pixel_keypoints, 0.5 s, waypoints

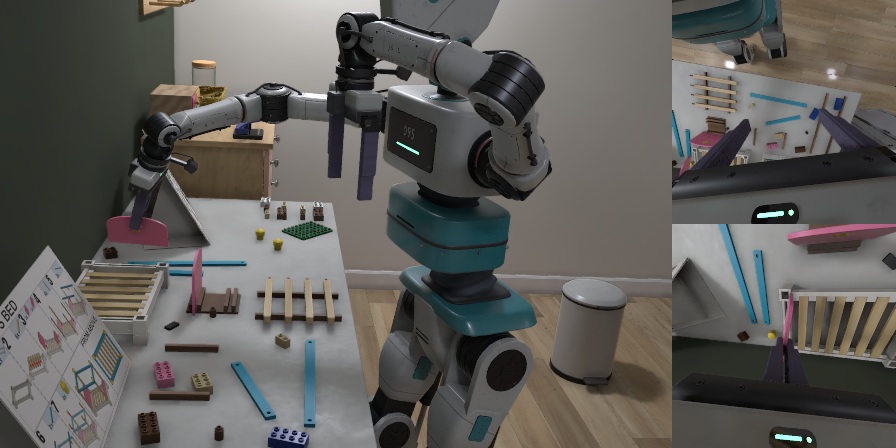R -476 -3 1738, -36 79 50, -14 48 -87, 5. L 23 -75 1293, -6 94 33, 37 33 -87, 128. Base. Camera 772, 6 -94 -33

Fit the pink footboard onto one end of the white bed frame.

R302462516289518511288524515 L516336500529454500497419500 B500500500
